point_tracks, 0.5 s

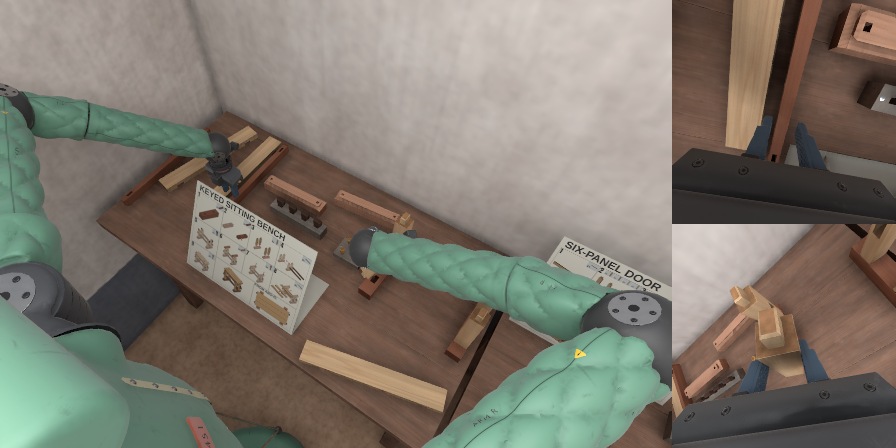R 136 72 1098, 31 9 94, 54 80 -26, 40. L -354 -112 1418, 1 55 83, 83 46 -31, 33. Base. Camera 1193, -1 -55 -83
0: (377.2, 249.2, 0.985)
1: (380.8, 241.4, 1.106)
2: (393.9, 260.2, 1.091)
10: (221.4, 166.2, 1.318)
11: (235.7, 193.3, 1.410)
12: (223.9, 186.4, 1.427)
base: (0.000, 0.000, 0.000)

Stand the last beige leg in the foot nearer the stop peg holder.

0: (361.6, 259.6, 1.020)
1: (375.6, 250.8, 1.131)
2: (381.5, 255.5, 1.124)
10: (221.5, 166.5, 1.318)
11: (235.8, 193.6, 1.410)
12: (224.0, 186.8, 1.426)
